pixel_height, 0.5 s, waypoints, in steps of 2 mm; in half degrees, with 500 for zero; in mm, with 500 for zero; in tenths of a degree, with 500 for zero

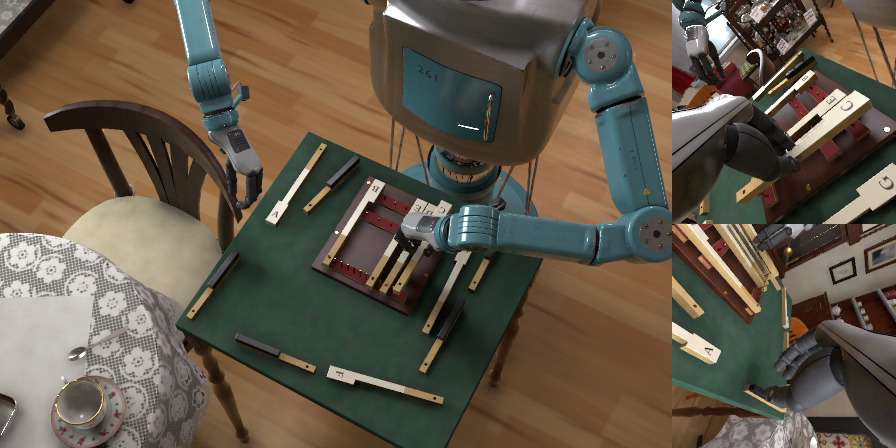R -244 1483 896, -22 91 -34, 66 -12 -74, 22, tips 15 28 125, 21 65 126, 4 65 125. L 94 1531 802, 1 100 2, 87 0 -50, 8, tips 14 -35 125, 20 -58 126, 4 -58 126. Base. Camera 2406, -4 87 49, 100 4 0

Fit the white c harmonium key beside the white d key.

R238194462500500500499t501501499i500500499m500500500 L421247436501499503492t501487496i500509497m500505498 B500500500
